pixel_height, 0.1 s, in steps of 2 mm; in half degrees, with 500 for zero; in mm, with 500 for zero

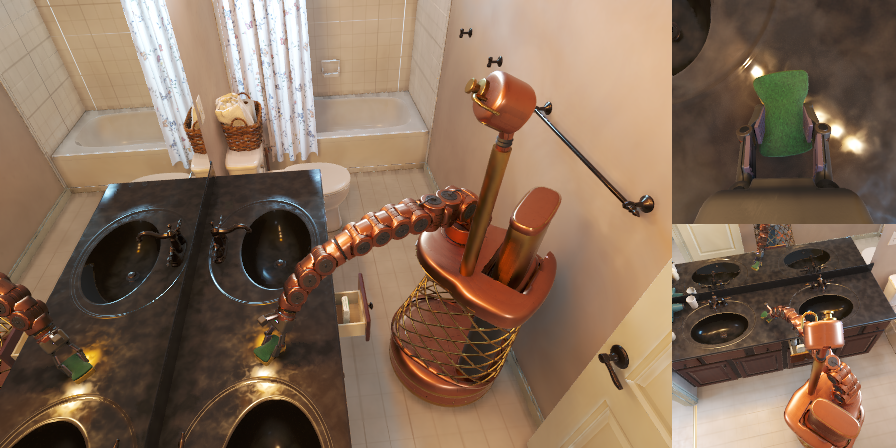R -249 1241 739, -41 80 -44, -70 3 71, 45. Camera 1445, -2 67 74, 100 2 0

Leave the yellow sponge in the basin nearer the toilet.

R274350102501500499498
